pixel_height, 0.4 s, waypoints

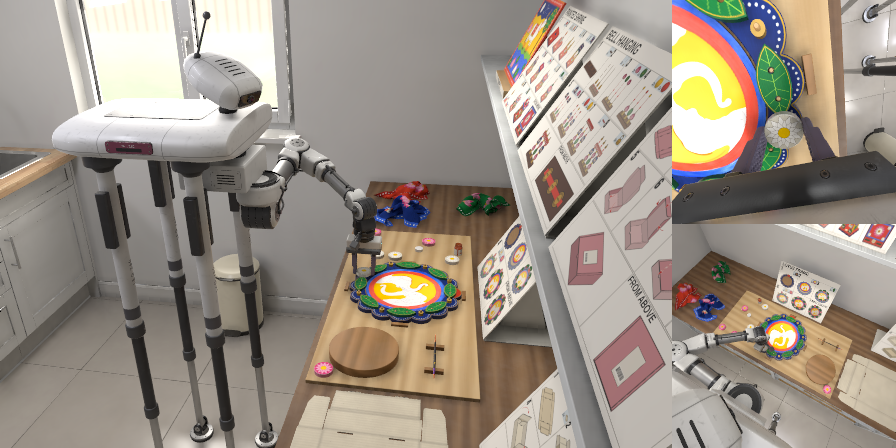R 75 957 1654, 0 100 -1, -98 0 18, 48. Base. Camera 1005, -1 43 90, 100 2 0

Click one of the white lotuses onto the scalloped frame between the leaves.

R363269048500500499511 B500501500
